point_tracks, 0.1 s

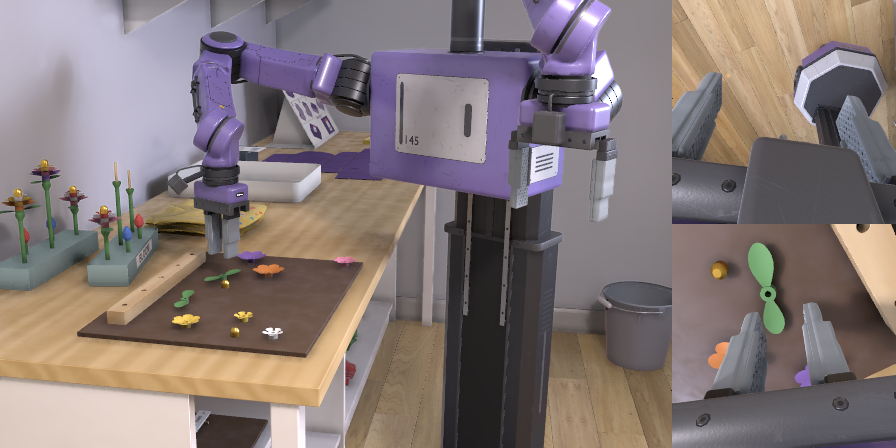R -205 45 1481, 0 97 26, -77 -17 61, 31. L 269 -25 991, 0 97 26, -74 -17 65, 94. Base. Camera 484, 0 -97 -26
0: (219.6, 182.9, 1.451)
1: (231.7, 250.3, 1.466)
2: (212.3, 245.0, 1.497)
10: (563.6, 103.2, 0.960)
11: (514.9, 195.5, 1.028)
12: (601.4, 210.0, 0.954)
base: (0.000, 0.000, 0.000)

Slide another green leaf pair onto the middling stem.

0: (228.8, 188.9, 1.454)
1: (240.6, 256.2, 1.468)
2: (221.5, 250.8, 1.501)
10: (563.8, 103.3, 0.960)
11: (515.0, 195.6, 1.028)
12: (601.6, 210.2, 0.954)
